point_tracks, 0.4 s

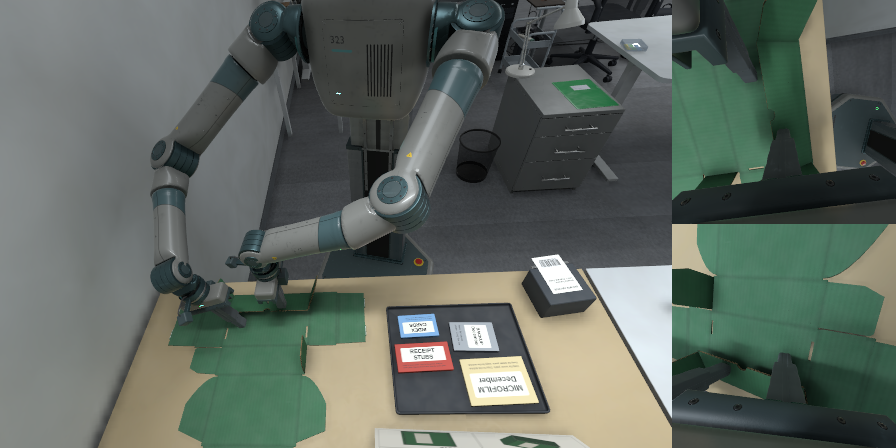R -270 279 953, 43 62 66, -90 28 33, 0. L -155 226 957, 9 66 75, 2 -75 66, 0. Base. Camera 883, -9 -66 -74
0: (211.3, 301.8, 0.874)
1: (242.7, 320.7, 0.949)
2: (237.0, 322.0, 0.956)
10: (270.5, 280.1, 0.868)
11: (280.9, 299.3, 0.964)
12: (280.0, 305.7, 0.951)
base: (0.000, 0.000, 0.000)

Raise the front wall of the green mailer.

0: (215.1, 304.1, 0.891)
1: (245.6, 321.9, 0.968)
2: (240.0, 323.1, 0.975)
10: (268.9, 259.6, 0.863)
11: (279.5, 281.0, 0.959)
12: (278.5, 287.4, 0.945)
